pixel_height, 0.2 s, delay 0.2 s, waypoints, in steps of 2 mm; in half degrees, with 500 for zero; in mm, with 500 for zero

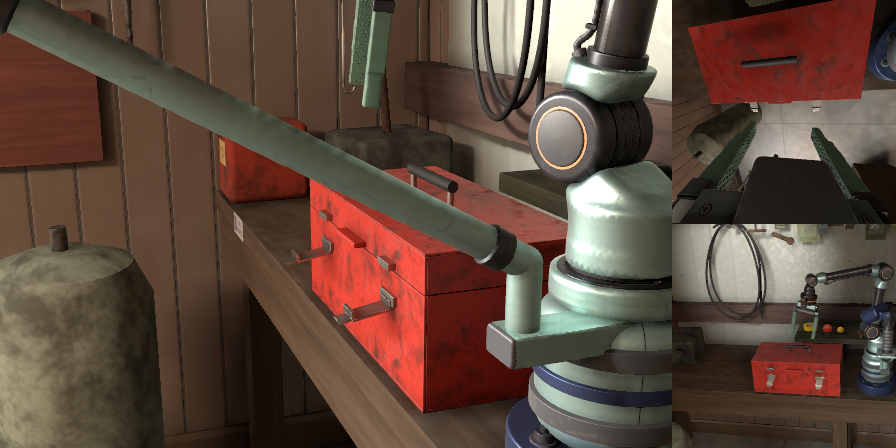R 29 90 922, -11 98 15, 13 17 -98, 80. Camera 1096, 0 26 97, 100 2 0

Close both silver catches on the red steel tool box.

R306140470526440502500
